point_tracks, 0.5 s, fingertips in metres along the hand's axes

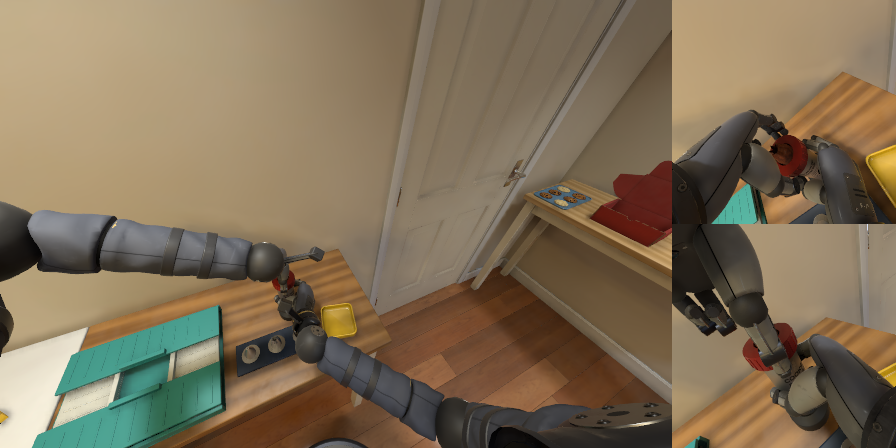R -160 204 672, -77 10 63, 46 -61 65, 24, tips 16 26 123, 23 62 124, 6 66 125, -10 44 55, -22 42 51. L -145 151 617, 0 76 65, 25 63 -74, 67, tips 15 -5 124, 24 -87 125, 6 -88 126, -10 -41 64, -21 -40 58. Base. Camera 1563, 0 -76 -65
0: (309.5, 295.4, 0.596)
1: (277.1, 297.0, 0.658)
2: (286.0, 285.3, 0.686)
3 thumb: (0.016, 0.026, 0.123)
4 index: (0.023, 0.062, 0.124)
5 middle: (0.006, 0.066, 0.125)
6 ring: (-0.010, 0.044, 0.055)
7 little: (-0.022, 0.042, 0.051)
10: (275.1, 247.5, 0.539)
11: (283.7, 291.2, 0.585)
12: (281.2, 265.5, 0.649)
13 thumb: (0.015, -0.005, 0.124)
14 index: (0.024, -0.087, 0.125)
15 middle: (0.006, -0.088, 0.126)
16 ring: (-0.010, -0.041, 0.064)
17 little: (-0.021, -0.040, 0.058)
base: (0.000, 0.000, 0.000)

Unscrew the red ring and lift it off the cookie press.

0: (309.5, 295.2, 0.596)
1: (278.7, 294.9, 0.663)
2: (284.6, 287.2, 0.681)
3 thumb: (0.014, 0.062, 0.109)
4 index: (0.022, 0.051, 0.121)
5 middle: (0.005, 0.044, 0.113)
6 ring: (-0.010, 0.043, 0.055)
10: (274.6, 248.2, 0.539)
11: (269.7, 289.0, 0.591)
12: (293.6, 268.4, 0.643)
13 thumb: (0.016, -0.005, 0.124)
14 index: (0.024, -0.088, 0.125)
16 ring: (-0.010, -0.041, 0.066)
17 little: (-0.021, -0.039, 0.060)
